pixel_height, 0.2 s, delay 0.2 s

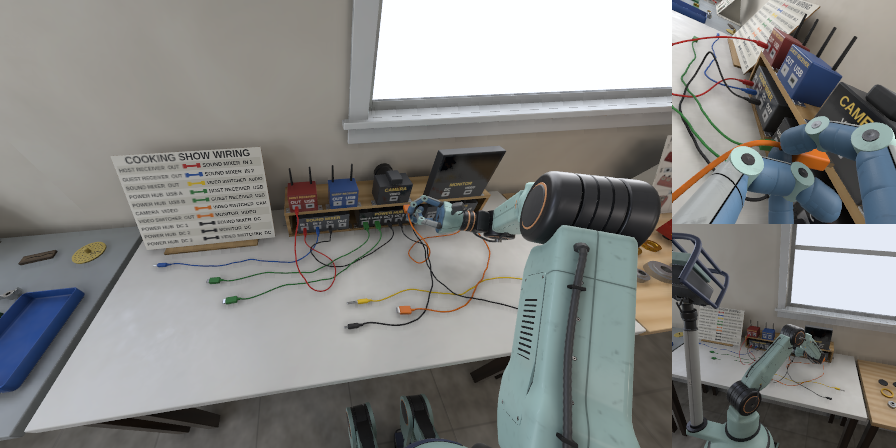R 214 457 502, -97 5 25, 25 4 97, 14, tips 0 28 99, 8 1 131, -8 1 131. Base. Head -8 45. Camera 596, 0 71 71, 100 0 0

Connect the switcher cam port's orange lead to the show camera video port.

R398209135506500507486t500500500i491499495m510499494 B500500500 E500500
